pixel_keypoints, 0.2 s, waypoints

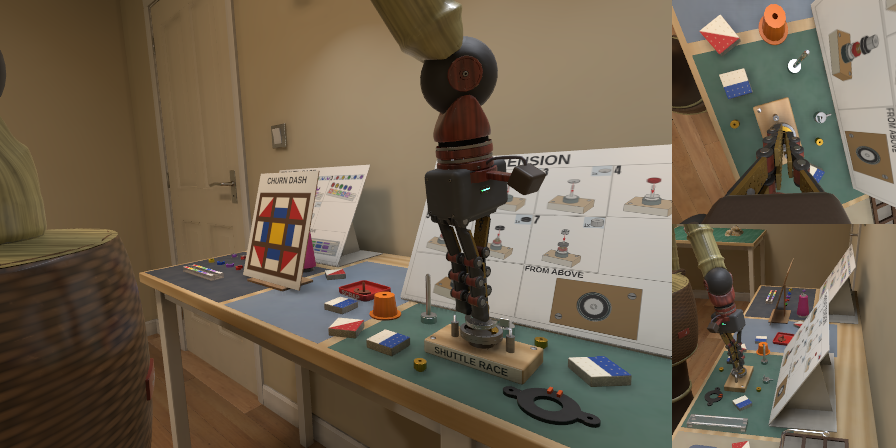R 181 100 505, 16 95 25, 83 -27 49, 3. Base. Camera 251, -5 -99 -13

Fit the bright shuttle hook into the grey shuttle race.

R632483499634619501643611497 B500500500
